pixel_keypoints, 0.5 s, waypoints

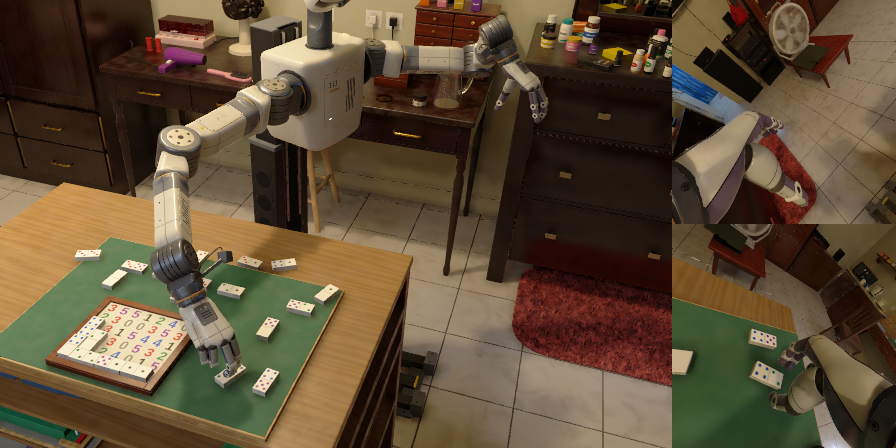R -227 272 1284, 0 85 53, 67 39 -63, 43, tips 15 18 125, 23 75 125, 6 76 126, -10 40 66, -21 39 59. L 495 -304 1760, -2 84 55, -80 -34 50, 96, tips 15 12 123, 21 -106 124, 4 -106 125, -13 -107 122, -28 -104 102. Base. Camera 1814, 2 -84 -55

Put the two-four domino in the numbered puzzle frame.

R388640506384698503403719509t500500500i500501500m500500500r500500500l501500500 L687269500660325500700341500 B500500500
